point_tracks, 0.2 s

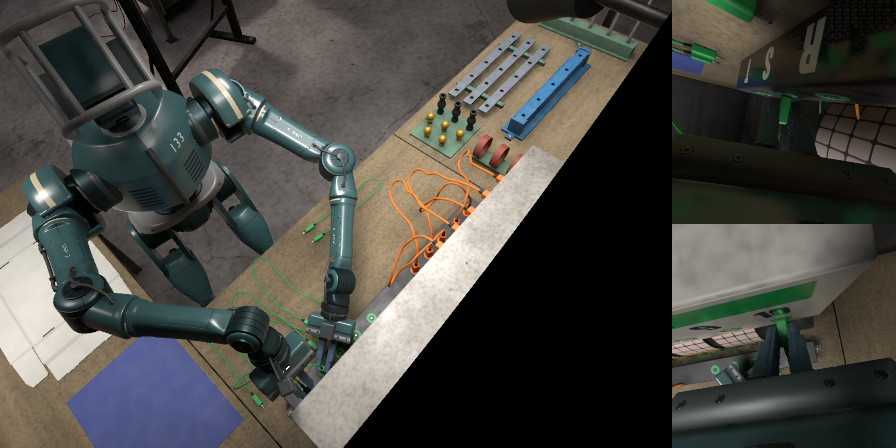R -53 324 822, 44 72 54, -69 66 -31, 11. L -30 344 1037, -19 98 2, 96 19 -21, 11. Base. Camera 1134, -9 -50 -86
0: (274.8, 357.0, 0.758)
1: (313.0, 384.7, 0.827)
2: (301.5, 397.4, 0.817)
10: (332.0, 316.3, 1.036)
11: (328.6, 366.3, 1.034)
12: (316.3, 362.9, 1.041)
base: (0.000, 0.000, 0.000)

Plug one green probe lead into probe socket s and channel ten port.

0: (275.8, 358.7, 0.756)
1: (316.2, 383.9, 0.827)
2: (300.3, 401.5, 0.814)
10: (331.8, 317.3, 1.038)
11: (331.1, 367.7, 1.036)
12: (314.1, 363.1, 1.045)
